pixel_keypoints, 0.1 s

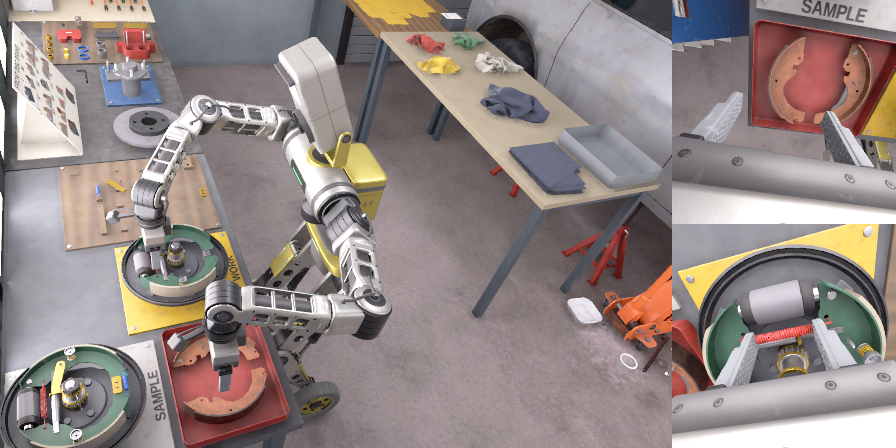R -472 78 1338, -18 71 68, -38 -69 62, 63. L -235 285 1050, -18 71 68, -30 -70 65, 90. Base. Camera 1165, 18 -71 -68

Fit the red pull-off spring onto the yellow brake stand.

R315496503321561505316531500 B500500500
